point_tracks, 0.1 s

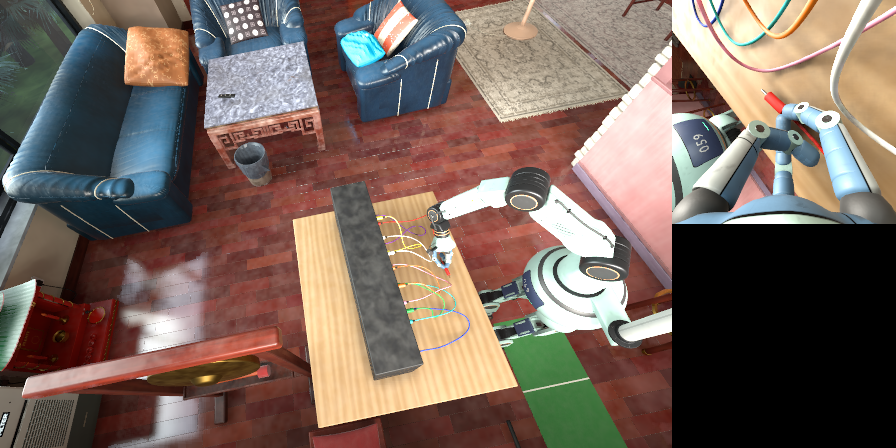R 469 179 1285, 23 90 38, -14 -35 92, 12, tips 0 27 99, 7 3 145, -7 3 145. Base. Camera 1254, -9 -51 -86
0: (441.7, 240.3, 1.239)
1: (446.2, 266.6, 1.270)
2: (442.7, 263.1, 1.299)
3: (0.000, 0.027, 0.099)
4: (0.007, 0.003, 0.145)
5: (-0.007, 0.003, 0.145)
base: (0.000, 0.000, 0.000)

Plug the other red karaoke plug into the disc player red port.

0: (441.7, 240.3, 1.239)
1: (446.6, 267.0, 1.267)
2: (442.3, 262.7, 1.302)
4: (-0.011, 0.003, 0.135)
5: (0.011, 0.003, 0.135)
